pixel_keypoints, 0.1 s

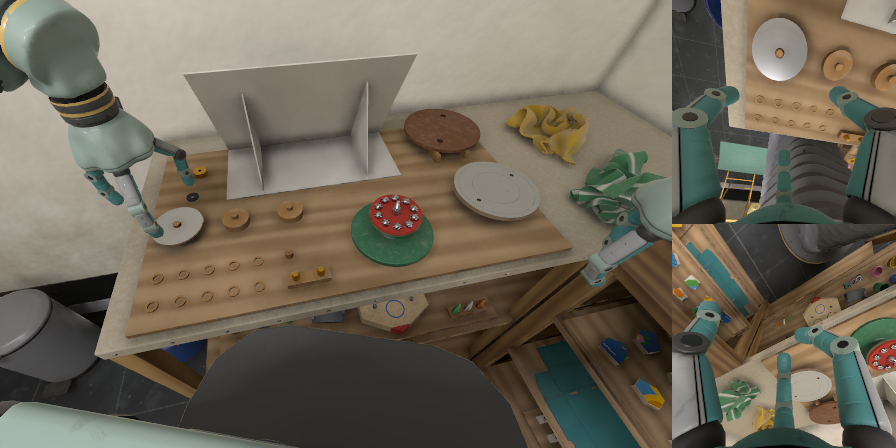R 335 59 352, 0 64 77, -66 -58 49, 70, tips 0 -83 146, 20 11 147, -20 11 147. L -292 -37 471, 0 64 77, 59 -62 52, 111, tips 0 64 146, 55 -32 147, -55 -32 147. Base. Head 8 50. Camera 1357, 0 -64 -77

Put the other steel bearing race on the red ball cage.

R867469499819610503740540497i500500500m500500500 L278369549355430537279498543t500500500i500500500m499500500 B500500500
